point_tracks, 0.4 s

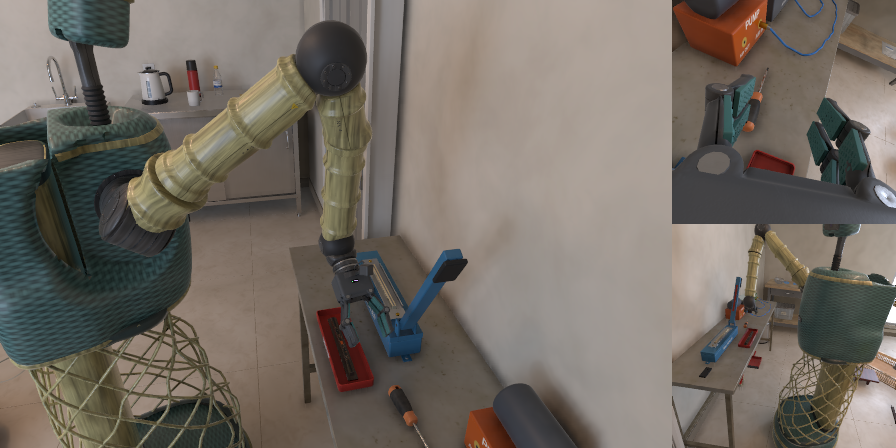R 76 244 1021, 32 86 -39, -93 20 -32, 70. Base. Camera 884, 0 -88 -47
0: (350.9, 283.2, 1.068)
1: (386.9, 326.9, 1.036)
2: (350.3, 338.2, 1.007)
base: (0.000, 0.000, 0.000)

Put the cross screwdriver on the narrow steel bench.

done
